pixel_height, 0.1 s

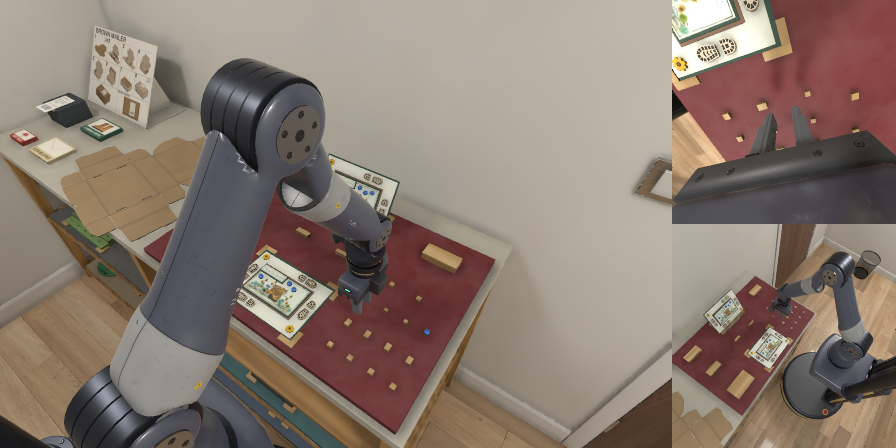R 47 696 486, -1 100 0, 59 0 81, 25. Base. Camera 764, -1 69 72, 100 1 0

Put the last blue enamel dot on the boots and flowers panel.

R388309068500500499500 B500500500
